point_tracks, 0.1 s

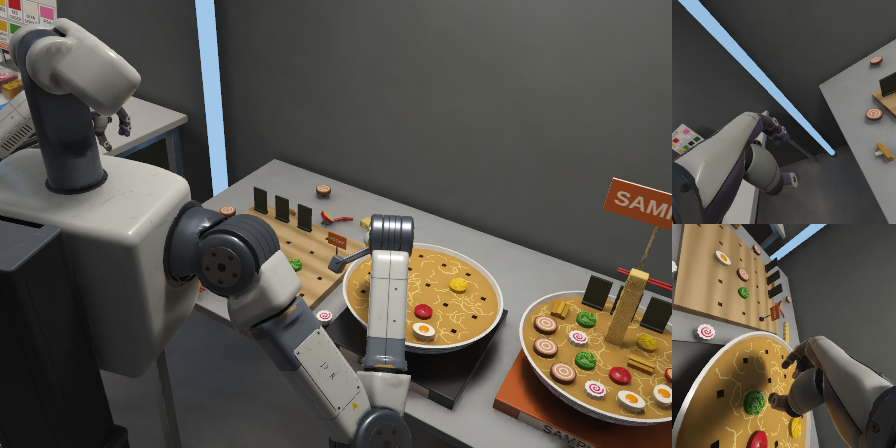R 104 93 1192, 30 67 68, -31 -61 73, 26, tips 15 18 125, 15 75 125, 6 43 74, -10 40 66, -21 39 59. L -533 -207 1449, 4 70 71, -36 67 -65, 47, tips 15 -16 124, 23 -77 125, 6 -78 125, -10 -40 66, -21 -39 59. Base. Camera 888, 3 -83 -56
0: (371.4, 229.7, 1.111)
1: (391.3, 277.3, 1.175)
2: (382.7, 261.9, 1.209)
3: (0.015, 0.018, 0.125)
4: (0.015, 0.075, 0.125)
5: (0.006, 0.043, 0.074)
6: (-0.010, 0.040, 0.066)
7: (-0.021, 0.039, 0.059)
10: (99.3, 95.1, 1.364)
11: (106.7, 145.6, 1.428)
12: (123.2, 129.6, 1.471)
13: (0.015, -0.016, 0.124)
14: (0.023, -0.077, 0.125)
15: (0.006, -0.078, 0.125)
16: (-0.010, -0.040, 0.066)
17: (-0.021, -0.039, 0.059)
base: (0.000, 0.000, 0.000)

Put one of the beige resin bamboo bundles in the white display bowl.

0: (377.2, 220.6, 1.120)
1: (388.9, 274.0, 1.177)
2: (382.4, 259.3, 1.213)
5: (0.007, 0.043, 0.074)
7: (-0.021, 0.040, 0.059)
10: (99.2, 95.0, 1.364)
11: (106.7, 145.5, 1.428)
12: (123.1, 129.5, 1.471)
14: (0.024, -0.078, 0.125)
